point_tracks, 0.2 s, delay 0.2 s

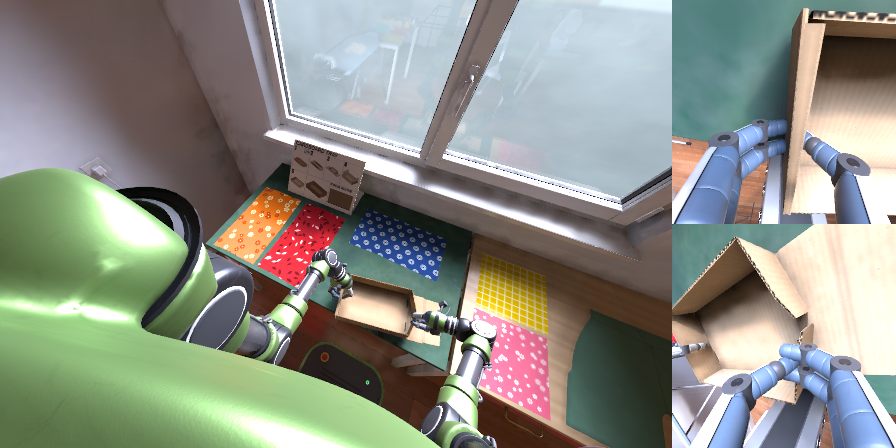R 304 377 882, -44 30 84, 76 63 17, 0, tips 0 8 140, 12 4 140, -12 1 138. L 16 309 972, -5 72 70, 95 24 -18, 4, tips 0 18 146, 12 -4 141, -12 -2 141. Base. Camera 1010, 0 -56 -83
0: (437.5, 320.9, 0.781)
1: (410.5, 317.4, 0.880)
2: (414.0, 320.2, 0.884)
3: (0.000, 0.008, 0.140)
4: (0.012, 0.004, 0.140)
5: (-0.012, 0.001, 0.138)
10: (340.4, 279.1, 0.889)
11: (341.2, 294.9, 0.970)
12: (336.0, 293.2, 0.975)
13: (0.000, 0.018, 0.146)
14: (0.012, -0.004, 0.141)
15: (-0.012, -0.002, 0.141)
base: (0.000, 0.000, 0.000)

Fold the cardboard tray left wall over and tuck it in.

0: (436.9, 320.9, 0.784)
1: (410.0, 317.5, 0.883)
2: (413.5, 320.3, 0.887)
3: (0.000, 0.018, 0.134)
4: (0.012, -0.009, 0.133)
5: (-0.012, -0.008, 0.132)
10: (340.6, 279.6, 0.893)
11: (340.8, 295.2, 0.975)
12: (336.5, 293.8, 0.979)
13: (0.000, 0.004, 0.142)
14: (0.012, 0.005, 0.137)
15: (-0.012, 0.012, 0.132)
